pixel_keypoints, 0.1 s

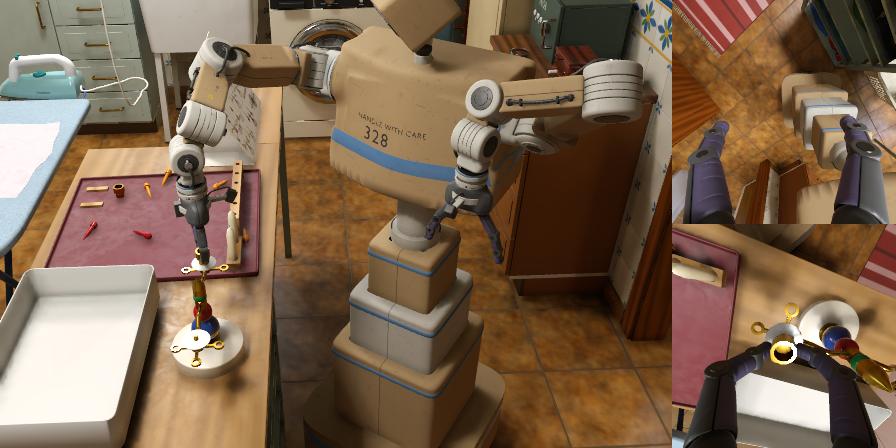R -281 59 1496, 2 81 58, 33 55 -77, 22, tips 0 -20 145, 0 19 146. L 251 42 1404, 1 81 58, -84 -31 45, 126, tips 0 75 146, 0 -74 147. Base. Camera 1894, -1 -81 -58

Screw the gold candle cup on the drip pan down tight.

R359469500367533496366545503t500528487i500463479 L631454500 B500500500
